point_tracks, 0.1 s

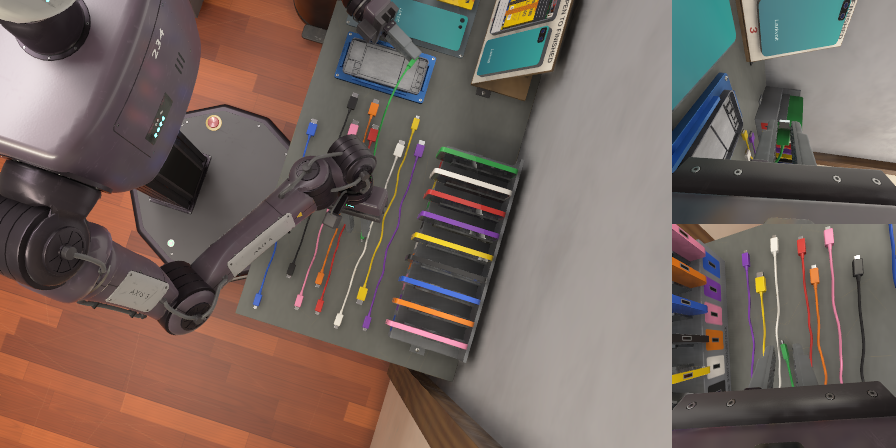R 42 7 1278, 8 55 83, -93 -26 26, 21. L 150 -333 1290, 69 72 0, 6 -6 -100, 16. Base. Camera 1334, 0 -10 -99
0: (353.4, 189.8, 1.178)
1: (366.7, 229.3, 1.273)
2: (346.9, 223.8, 1.283)
10: (369.0, 9.0, 1.289)
11: (413.2, 50.2, 1.272)
12: (410.0, 56.0, 1.307)
base: (0.000, 0.000, 0.000)

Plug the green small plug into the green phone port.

0: (357.7, 190.7, 1.184)
1: (368.6, 229.1, 1.281)
2: (348.5, 224.2, 1.289)
10: (369.1, 9.0, 1.289)
11: (412.6, 51.5, 1.280)
12: (410.8, 54.7, 1.299)
